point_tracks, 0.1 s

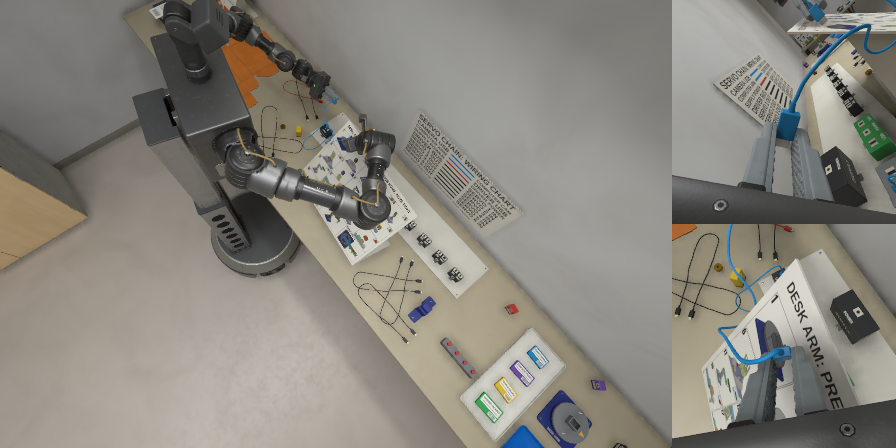R 63 -328 1377, -28 -25 93, 92 -35 18, 15. L -3 -540 1505, 71 68 -19, -42 62 66, 15. Base. Camera 2284, 6 -32 -94
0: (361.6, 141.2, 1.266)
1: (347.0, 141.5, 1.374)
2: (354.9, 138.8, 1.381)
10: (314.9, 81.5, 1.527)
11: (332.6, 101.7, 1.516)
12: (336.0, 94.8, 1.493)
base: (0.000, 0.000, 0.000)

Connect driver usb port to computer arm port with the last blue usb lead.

0: (361.5, 141.2, 1.266)
1: (348.6, 141.0, 1.376)
2: (353.2, 139.4, 1.379)
10: (314.9, 81.5, 1.527)
11: (333.3, 100.2, 1.511)
12: (335.2, 96.2, 1.498)
base: (0.001, 0.000, 0.008)
